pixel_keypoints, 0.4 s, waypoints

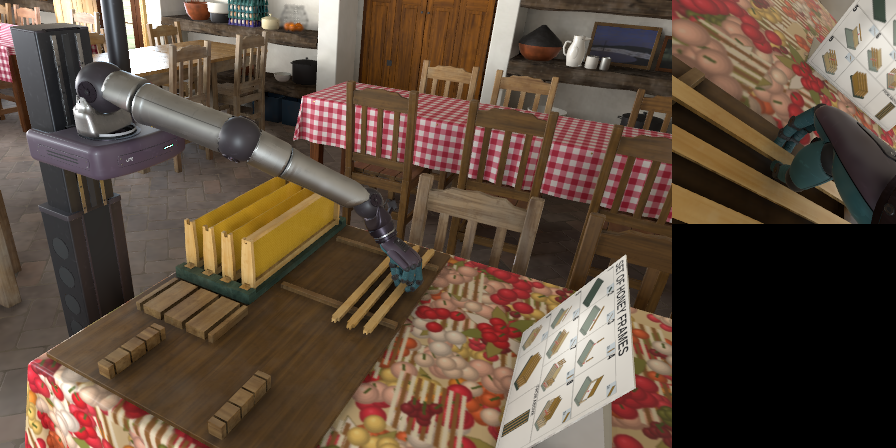R 175 156 1340, -5 89 45, 88 26 -40, 16, tips 15 32 124, 24 62 125, 7 62 125, -10 40 65, -22 39 58. Base. Camera 1526, 5 -89 -45

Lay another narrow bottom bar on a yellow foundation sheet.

R571525498563584496569587500t501515495i499493498m499493497r500500495l501501496 B500500500
